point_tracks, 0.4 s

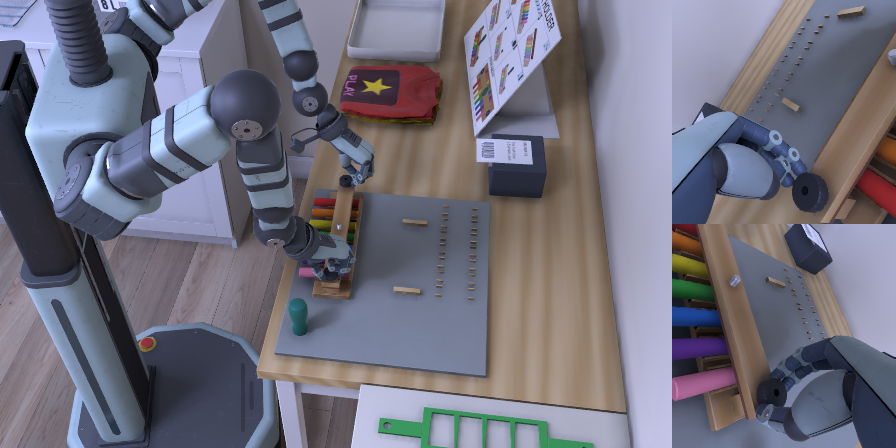R -11 88 1399, 4 71 71, 91 -32 28, 21, tips 12 24 104, 20 57 105, 6 57 104, -8 36 47. L 42 -88 1571, 4 71 71, -94 -22 27, 0, tips 14 -52 94, 19 -36 101, 4 -36 99, -9 -36 47. Base. Camera 1908, -4 -70 -71
0: (326.3, 224.9, 1.314)
1: (319.0, 275.1, 1.393)
2: (339.2, 267.5, 1.405)
3: (0.012, 0.024, 0.104)
4: (0.020, 0.057, 0.105)
5: (0.006, 0.057, 0.104)
6: (-0.008, 0.036, 0.047)
10: (354.7, 133.8, 1.487)
11: (351.1, 179.0, 1.574)
12: (360.3, 181.0, 1.569)
13: (0.014, -0.052, 0.094)
14: (0.019, -0.036, 0.101)
15: (0.004, -0.036, 0.099)
16: (-0.009, -0.036, 0.047)
base: (0.000, 0.000, 0.000)

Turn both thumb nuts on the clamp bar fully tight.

0: (326.5, 225.2, 1.314)
1: (318.6, 275.5, 1.393)
2: (339.8, 267.7, 1.405)
3: (0.012, 0.022, 0.104)
4: (0.020, 0.058, 0.105)
5: (0.006, 0.058, 0.105)
10: (354.8, 133.8, 1.486)
11: (345.7, 177.7, 1.577)
12: (366.0, 182.2, 1.565)
13: (0.012, -0.020, 0.106)
14: (0.021, -0.063, 0.105)
15: (0.005, -0.060, 0.105)
16: (-0.008, -0.033, 0.052)
